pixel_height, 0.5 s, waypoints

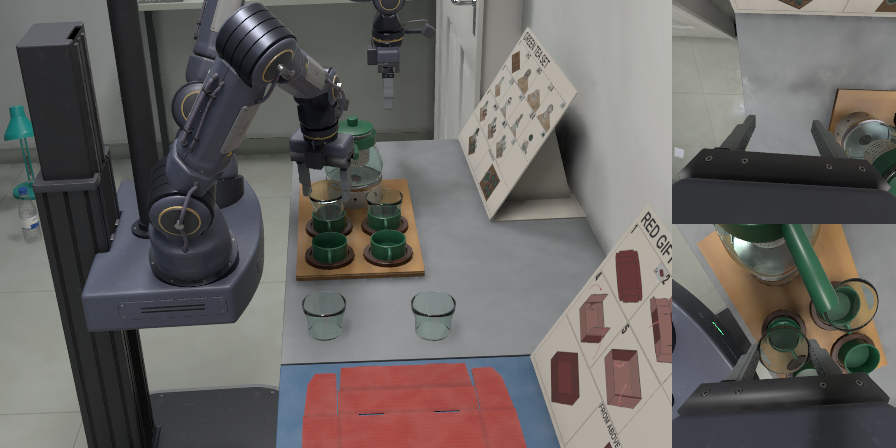R -45 773 1561, 5 99 13, 93 0 -37, 69. L 91 719 1913, 0 100 0, -3 0 -100, 80. Base. Camera 871, -2 48 88, 100 3 0

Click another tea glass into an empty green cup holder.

R326192093493500502490 L388096152500500500500 B500500500
